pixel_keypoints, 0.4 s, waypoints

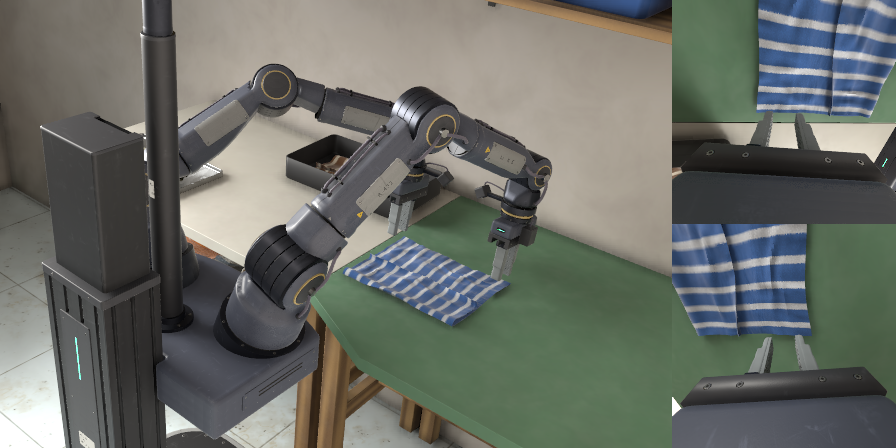R 339 97 1662, -15 91 39, 62 -22 75, 31. L 137 7 1796, -15 91 39, -62 22 -75, 31. Base. Camera 919, 7 -87 -49

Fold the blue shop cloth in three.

R681486505665569512676556510 L574425504561503511574492509 B500500500
